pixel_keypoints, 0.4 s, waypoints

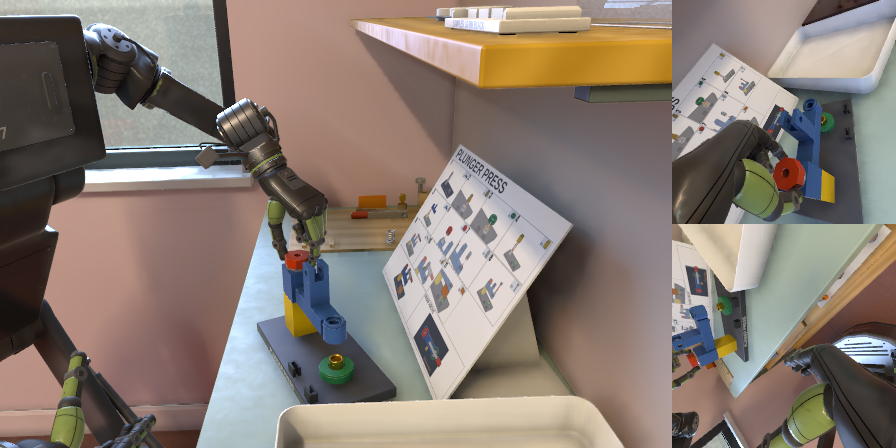R -258 197 613, 5 -52 85, 47 77 44, 96, tips 15 -12 123, 21 106 124, 4 106 125, -13 107 122, -28 104 102. L -60 50 835, 3 93 36, -84 -17 51, 23, tips 15 -20 125, 15 -73 126, 6 -44 74, -10 -40 66, -21 -40 60. Base. Camera 504, -3 -93 -37

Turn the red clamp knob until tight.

R226881500243704500308798500 L457438501454544496467549507t500488497i501515497m500500498r500500498l500500498 B500500500
